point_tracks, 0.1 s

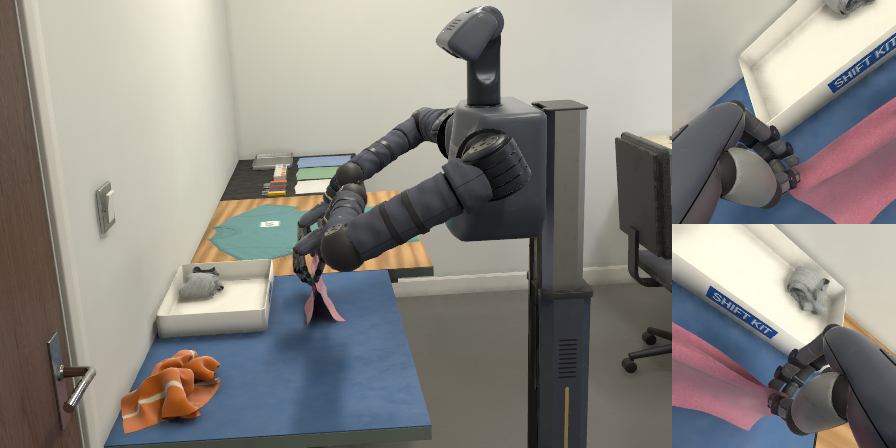R -57 73 2172, 6 96 26, -100 6 2, 0, tips 16 37 123, 22 52 125, 4 53 125, -13 47 122, -28 50 109. L -58 130 1961, 5 96 26, 100 -5 -2, 0, tips 16 -38 124, 21 -53 125, 3 -51 124, -12 -47 122, -27 -49 109. Base. Camera 748, -6 -96 -26
0: (310.5, 206.7, 2.141)
1: (317.4, 250.0, 2.172)
2: (309.9, 250.5, 2.172)
3: (0.016, 0.037, 0.123)
4: (0.022, 0.052, 0.125)
5: (0.004, 0.053, 0.125)
6: (-0.013, 0.047, 0.122)
7: (-0.028, 0.050, 0.109)
10: (308.1, 229.2, 1.930)
11: (315.1, 276.9, 1.961)
12: (306.8, 277.2, 1.961)
13: (0.016, -0.038, 0.124)
14: (0.021, -0.053, 0.125)
15: (0.003, -0.051, 0.124)
16: (-0.012, -0.047, 0.122)
17: (-0.027, -0.049, 0.109)
base: (0.000, 0.000, 0.000)

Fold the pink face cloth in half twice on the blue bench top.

0: (299.8, 201.8, 2.111)
1: (306.0, 246.0, 2.142)
2: (298.4, 246.3, 2.142)
3: (0.017, 0.051, 0.118)
4: (0.021, 0.044, 0.122)
5: (0.005, 0.050, 0.123)
10: (296.2, 224.1, 1.900)
11: (303.1, 272.7, 1.931)
12: (294.6, 273.1, 1.931)
13: (0.017, -0.053, 0.118)
14: (0.020, -0.043, 0.122)
15: (0.004, -0.047, 0.122)
